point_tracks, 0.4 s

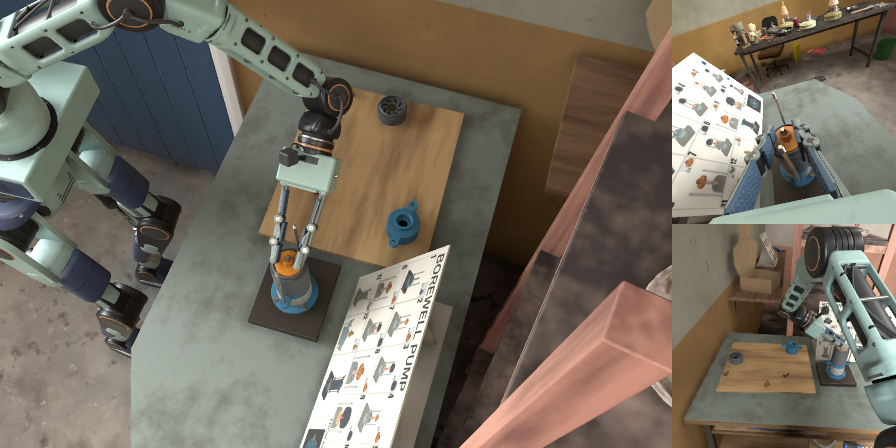R -82 52 1166, -24 96 11, -95 -26 16, 30. Base. Camera 2054, -2 -45 -89
0: (304.1, 186.4, 1.152)
1: (301.3, 256.9, 1.162)
2: (274.3, 249.3, 1.169)
base: (0.000, 0.000, 0.000)

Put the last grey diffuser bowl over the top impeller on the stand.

0: (303.4, 182.3, 1.152)
1: (307.7, 254.2, 1.160)
2: (269.6, 244.5, 1.171)
